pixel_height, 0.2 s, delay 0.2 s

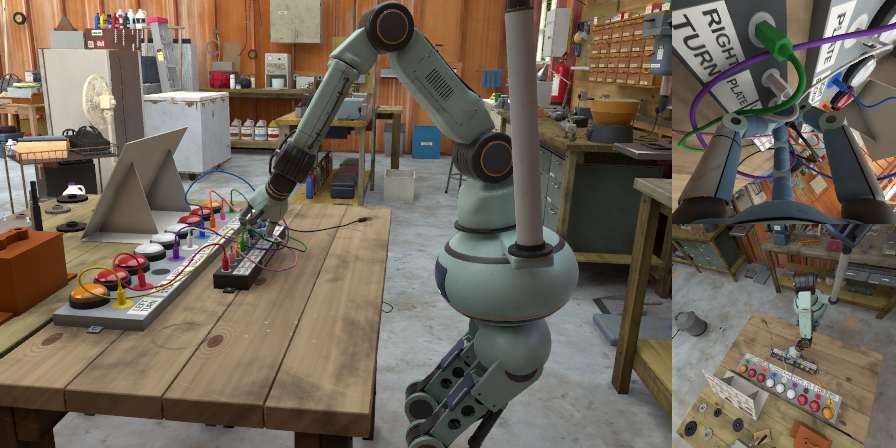R -199 399 1358, -44 76 48, -52 -65 55, 1, tips 0 -6 142, 10 1 144, -10 1 144. Base. Camera 464, 0 27 96, 100 -1 0

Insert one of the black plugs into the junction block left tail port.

R253234052500500500523t500518487i469487475m531487474 B500500500
